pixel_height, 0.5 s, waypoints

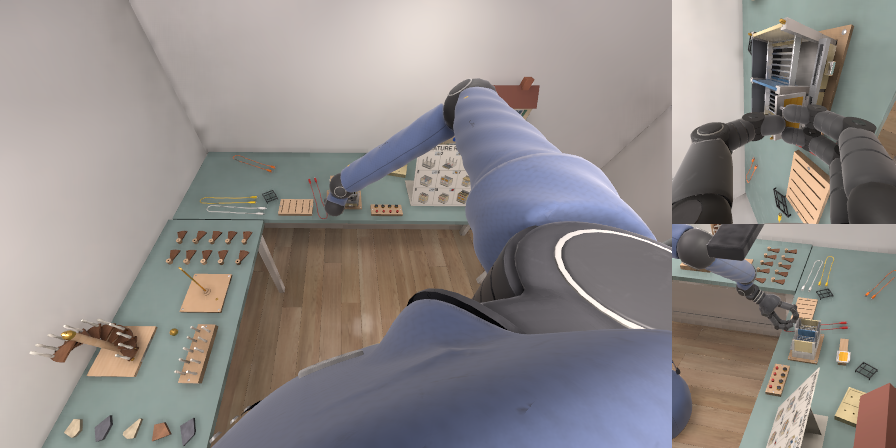R 3 834 812, 4 59 80, 4 80 -59, 0, tips 0 -10 158, 15 8 160, -15 8 160. Base. Camera 937, 0 80 61, 100 0 0

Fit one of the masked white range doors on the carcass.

R336195097497501503500t500504498i500498499m500497498 B501500500
